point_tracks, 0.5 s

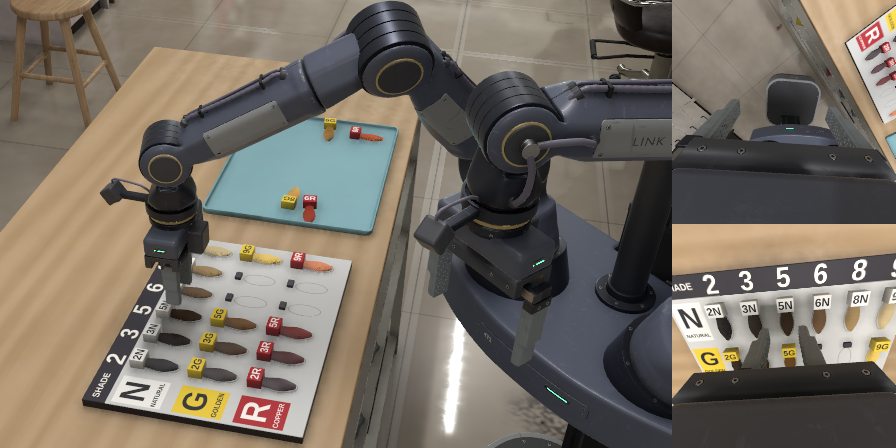R -225 89 1266, -4 80 59, 19 -58 80, 36. L 143 92 884, -3 80 60, -59 -50 64, 110. Camera 1748, 3 -80 -59
0: (172.1, 217.3, 1.195)
1: (171.5, 297.6, 1.244)
2: (184.3, 272.8, 1.289)
10: (494.7, 218.5, 0.812)
11: (434.8, 280.3, 0.925)
12: (525.3, 353.5, 0.843)

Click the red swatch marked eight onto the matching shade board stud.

0: (230.2, 162.1, 1.305)
1: (227.9, 237.9, 1.354)
2: (237.9, 216.8, 1.399)
10: (494.7, 218.5, 0.812)
11: (434.7, 280.3, 0.925)
12: (525.3, 353.5, 0.843)
